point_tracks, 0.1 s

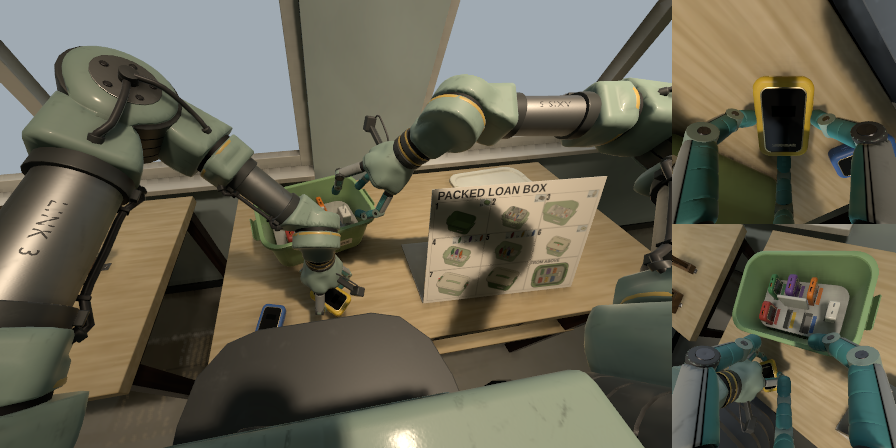R 36 -62 491, -52 35 78, 85 25 46, 62, tips 0 -38 147, 34 20 147, -34 20 147. L -27 169 567, 2 65 76, -9 75 -65, 63, tips 0 40 146, 35 -21 146, -32 -19 146. Base. Head -9 49. Camera 1394, 0 -66 -76
0: (391.8, 163.5, 0.398)
1: (335.6, 188.2, 0.472)
2: (366.7, 200.0, 0.510)
3: (0.000, -0.038, 0.147)
4: (0.034, 0.020, 0.147)
5: (-0.034, 0.020, 0.147)
10: (320.5, 266.3, 0.476)
11: (321.7, 307.7, 0.540)
12: (326.0, 275.9, 0.594)
13: (0.000, 0.040, 0.146)
14: (0.035, -0.021, 0.146)
15: (-0.032, -0.019, 0.146)
base: (0.000, 0.000, 0.000)
head: (-0.150, 0.852)

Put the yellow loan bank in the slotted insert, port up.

0: (375.7, 142.3, 0.363)
1: (319.1, 185.4, 0.419)
2: (346.6, 197.0, 0.451)
3: (0.000, -0.030, 0.147)
4: (0.027, 0.015, 0.147)
5: (-0.026, 0.015, 0.147)
10: (295.7, 244.0, 0.438)
11: (317.0, 285.6, 0.506)
12: (315.4, 259.2, 0.550)
13: (0.000, 0.027, 0.143)
14: (0.019, -0.011, 0.141)
15: (-0.018, -0.010, 0.142)
